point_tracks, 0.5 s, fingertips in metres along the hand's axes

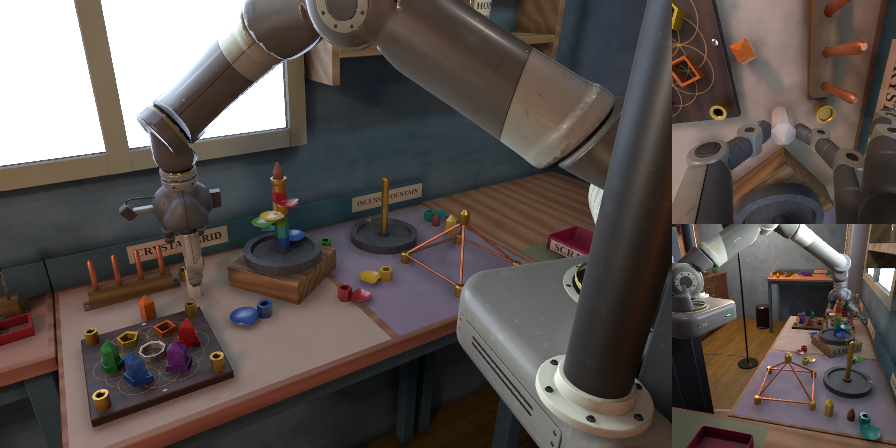R -269 81 925, -2 86 51, -37 -48 80, 25, tips 0 -27 176, 30 114 166, 0 22 178, -30 119 162. Camera 519, -1 -91 -42
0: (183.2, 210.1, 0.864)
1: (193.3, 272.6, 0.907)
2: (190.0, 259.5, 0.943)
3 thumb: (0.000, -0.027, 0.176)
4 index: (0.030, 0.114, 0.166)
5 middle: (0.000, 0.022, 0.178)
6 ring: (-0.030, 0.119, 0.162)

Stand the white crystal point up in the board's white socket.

0: (173.9, 191.1, 0.823)
1: (183.8, 255.4, 0.871)
2: (182.6, 246.7, 0.895)
3 thumb: (0.000, -0.018, 0.173)
4 index: (0.030, 0.109, 0.170)
5 middle: (0.000, 0.010, 0.174)
6 ring: (-0.030, 0.104, 0.172)
